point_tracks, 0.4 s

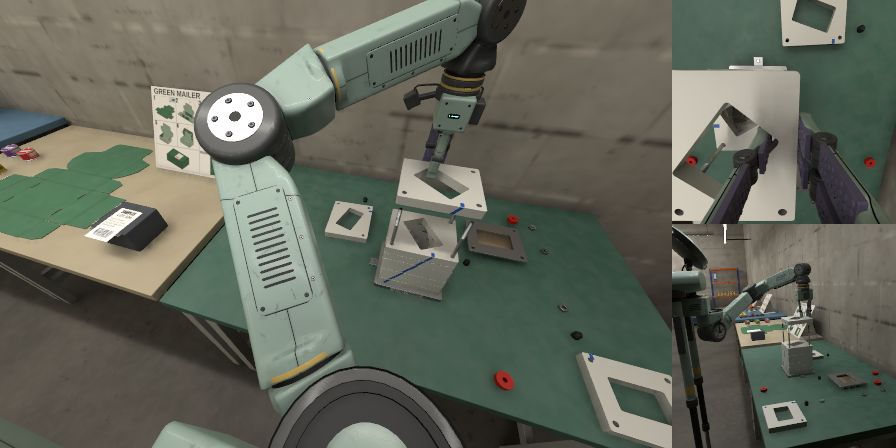R 203 -122 508, 0 69 73, 28 -70 66, 24. Base. Camera 569, 0 -70 -71
0: (451.7, 105.8, 0.421)
1: (431.4, 170.8, 0.494)
2: (431.7, 159.6, 0.523)
base: (0.000, 0.000, 0.000)

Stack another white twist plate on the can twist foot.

0: (450.5, 110.6, 0.422)
1: (430.6, 172.1, 0.501)
2: (430.8, 167.0, 0.515)
